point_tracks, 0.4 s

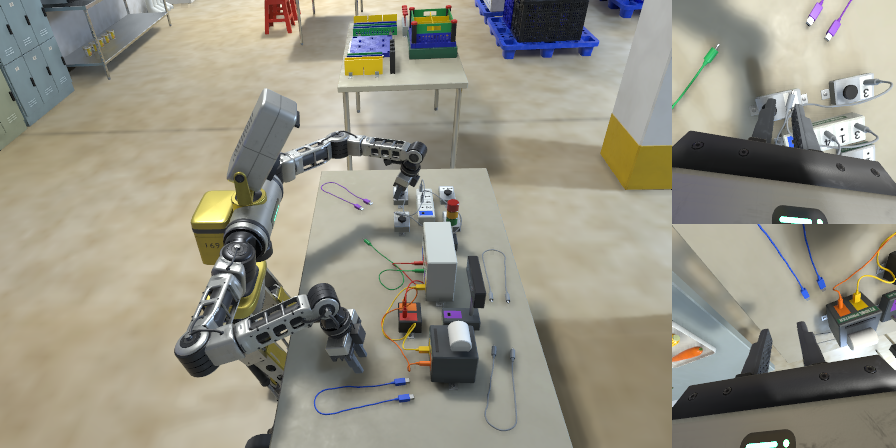R 55 321 1181, 39 75 53, 23 -64 73, 34. L 233 -112 1879, -21 63 75, 47 -60 64, 23. Base. Camera 1208, -7 -80 -60
0: (338.8, 326.8, 1.118)
1: (356.3, 369.4, 1.162)
2: (360.9, 350.1, 1.201)
10: (407.6, 170.1, 1.790)
11: (399.6, 189.7, 1.893)
12: (395.2, 196.2, 1.865)
base: (0.000, 0.000, 0.000)

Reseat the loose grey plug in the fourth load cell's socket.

0: (338.8, 326.7, 1.117)
1: (356.4, 369.2, 1.161)
2: (360.9, 349.9, 1.201)
10: (421.9, 176.2, 1.810)
11: (410.0, 194.0, 1.913)
12: (405.2, 199.8, 1.886)
